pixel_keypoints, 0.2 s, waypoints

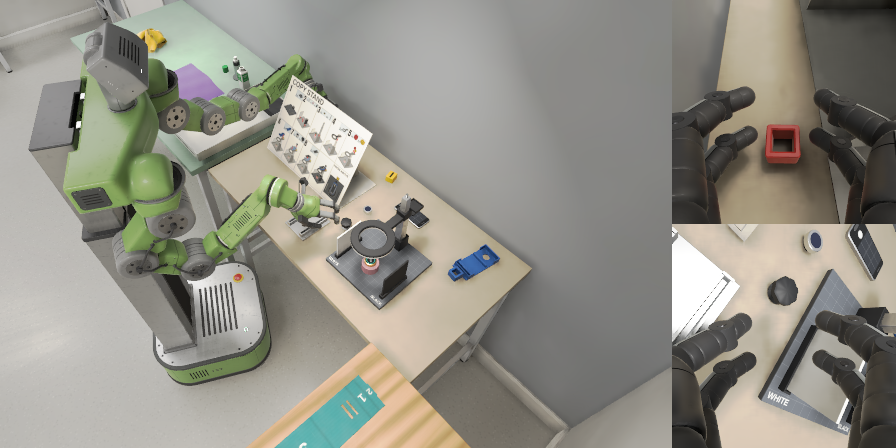R -29 -18 1412, 57 28 77, 82 -20 -53, 49, tips 18 -32 146, 18 33 147, -18 33 147, -18 -33 146. L -28 -397 1766, 49 87 3, -81 46 -36, 45, tips 18 30 147, 18 -31 147, -18 -31 147, -18 31 147. Base. Camera 1203, 0 -62 -79

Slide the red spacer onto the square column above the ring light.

R467472500480493502500487498t500500501i500500500m500500500r500500500 L477315508484360507500348509t500500499i500500500m500500500r500500500 B500500500
